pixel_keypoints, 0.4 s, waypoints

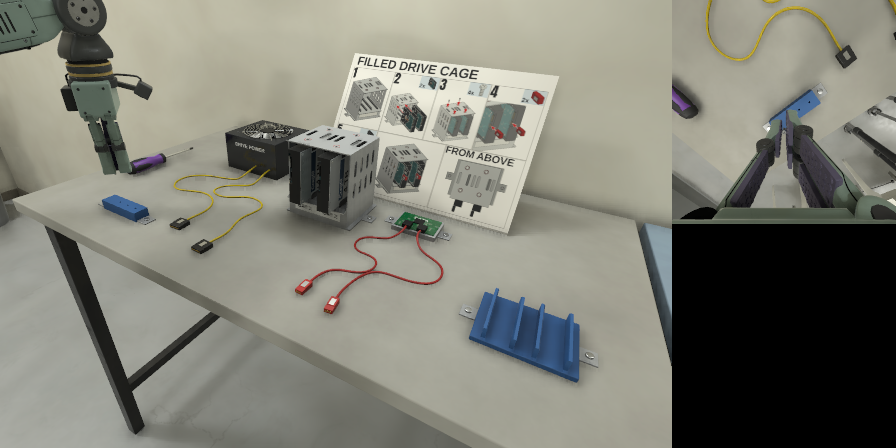R -403 -112 690, -4 86 51, 37 49 -79, 5. Base. Camera 368, 4 -86 -51

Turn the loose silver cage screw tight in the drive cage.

R315268476325373469333376487 B499500500
